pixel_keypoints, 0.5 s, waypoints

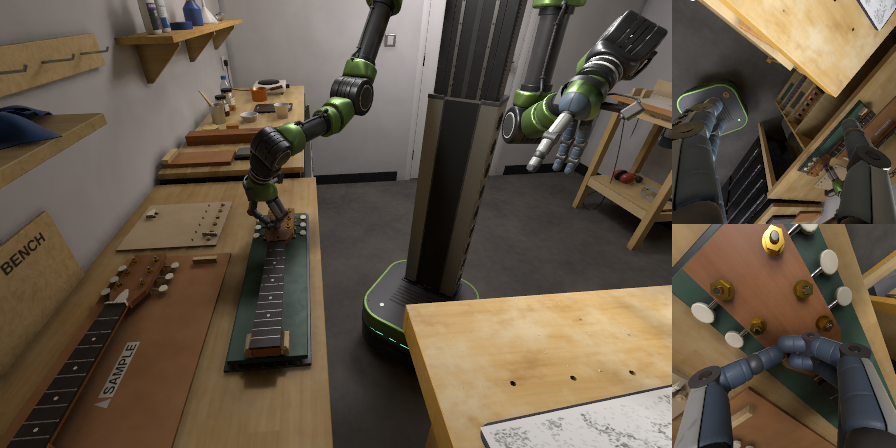R -178 8 903, 14 86 49, 88 12 -47, 0, tips 0 -9 129, 12 3 128, -12 11 131. L 401 -111 616, -22 89 40, -78 8 -62, 126, tips 0 75 145, 12 -74 147, -12 -74 147. Base. Camera 557, -2 -83 -56

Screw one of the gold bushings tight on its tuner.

R424442504433502503437505499t500511494i500496499m500488493 L745311500696409500726412500 B500500500
